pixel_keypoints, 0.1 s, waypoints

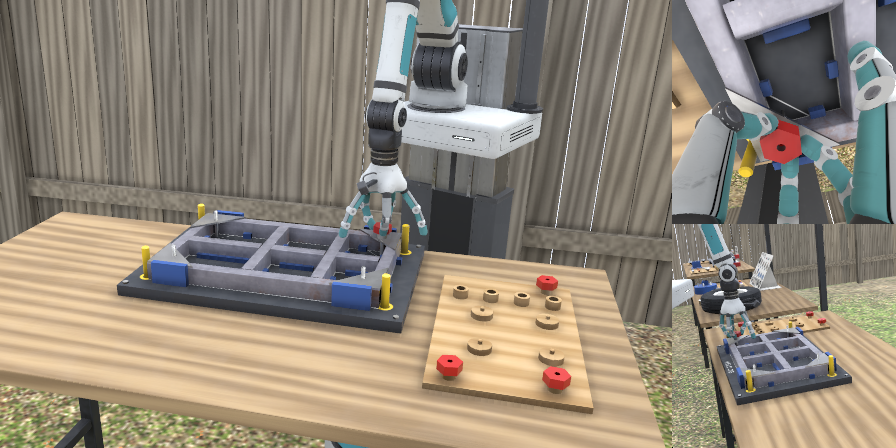R 101 6 1485, -2 94 35, -11 -35 93, 30, tips 0 -23 144, 89 -29 145, 15 15 144, -9 23 145, -89 -29 145. Base. Camera 597, 2 -94 -35

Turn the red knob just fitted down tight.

R547426500547507505544498496t501518490i501500500m486491491r506478488l500500500 B500500500
